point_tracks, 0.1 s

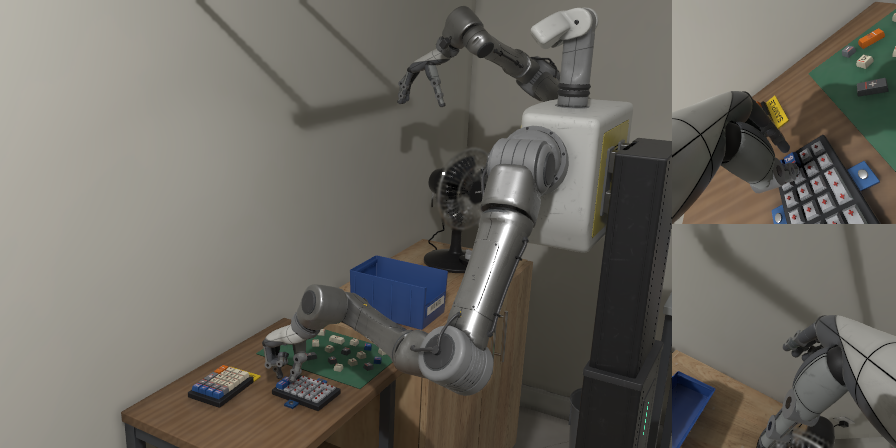R 234 -340 1981, -1 95 30, -80 -19 57, 104, tips 9 -10 133, 25 112 135, 7 113 135, -11 113 131. L -112 340 1620, -1 96 30, 85 16 -50, 7, tips 16 -35 134, 17 -69 136, 7 -48 74, -11 -44 65. Base. Camera 1647, 1 -95 -30
0: (422.0, 55.2, 1.945)
1: (439.8, 101.8, 1.945)
2: (400.9, 97.8, 2.016)
3: (0.009, -0.010, 0.133)
4: (0.025, 0.112, 0.135)
5: (0.007, 0.113, 0.135)
6: (-0.011, 0.113, 0.131)
10: (284.7, 325.1, 1.585)
11: (290.2, 375.3, 1.614)
12: (280.5, 372.1, 1.627)
13: (0.016, -0.035, 0.134)
14: (0.017, -0.069, 0.136)
15: (0.007, -0.048, 0.074)
16: (-0.011, -0.044, 0.065)
base: (0.000, 0.000, 0.000)

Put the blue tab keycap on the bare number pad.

0: (421.8, 55.2, 1.945)
1: (439.7, 101.8, 1.945)
2: (400.9, 97.9, 2.016)
10: (285.0, 323.1, 1.583)
11: (291.7, 373.8, 1.610)
12: (279.7, 369.8, 1.627)
13: (0.015, -0.029, 0.135)
14: (0.017, -0.070, 0.136)
16: (-0.011, -0.044, 0.066)
